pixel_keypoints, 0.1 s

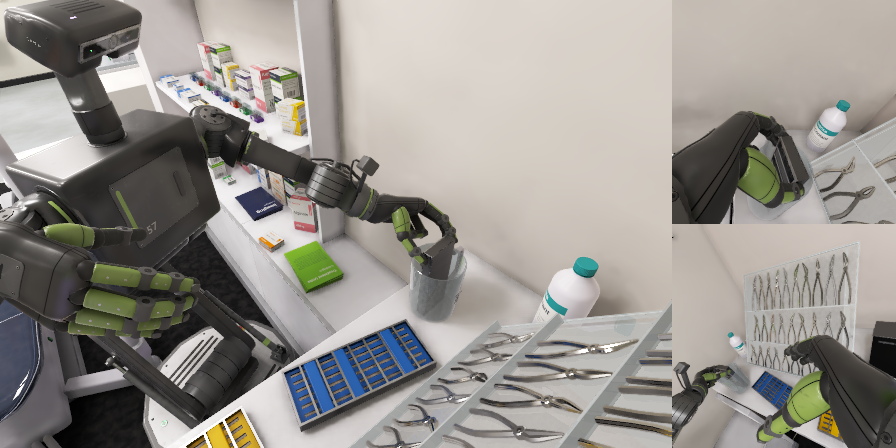R -186 38 377, 59 4 80, 71 44 -55, 96, tips 15 -12 123, 21 106 124, 4 106 125, -13 107 122, -28 104 102. L 177 43 640, 55 82 -12, -76 44 -48, 60, tips 15 -9 124, 24 -84 126, 6 -84 125, -10 -40 60, -21 -40 54. Camera 593, -6 -78 -62

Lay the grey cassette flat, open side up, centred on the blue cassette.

R172563501301515500349598500 L559452501586546507608520496t504455487i498524496m499523494r500499498l500500499
